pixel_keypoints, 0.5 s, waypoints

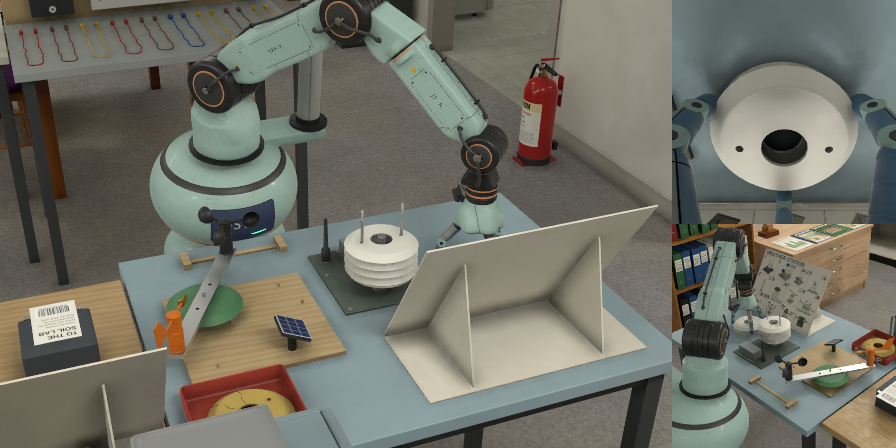R 275 81 1799, 1 87 49, 99 7 -14, 133, tips 0 -74 146, 65 38 146, -65 37 147. Base. Camera 979, 0 -87 -49

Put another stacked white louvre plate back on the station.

R642454492603532491673539493t500503501i493495502m506497502 B500500500
